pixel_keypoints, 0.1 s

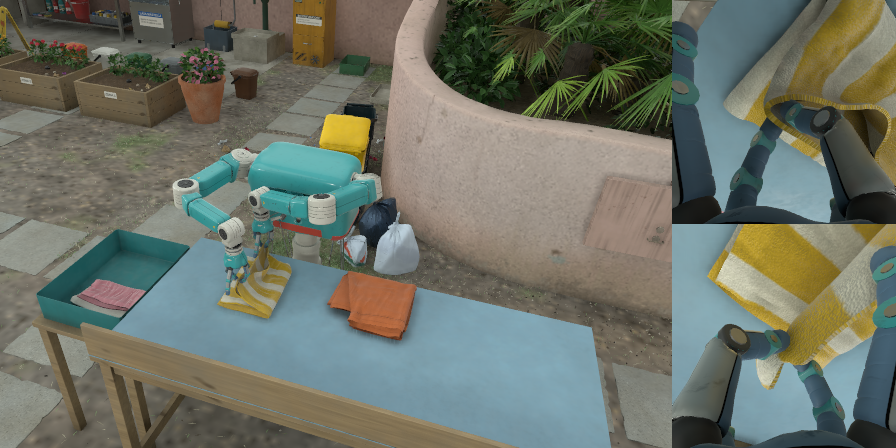R -351 200 1852, 1 84 54, 95 17 -28, 2, tips 0 -3 119, 76 0 122, 0 12 121, -75 0 122. L -284 82 2034, -1 85 53, 95 17 -25, 0, tips 0 6 124, 76 0 122, 0 -8 125, -83 0 119. Base. Camera 2095, 5 -84 -54

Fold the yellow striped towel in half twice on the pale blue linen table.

R403544495405584494409584496t500514490i500500500m500473481r499500500 L429492498432531499429530497t500474480m500536470r498500498 B499498472
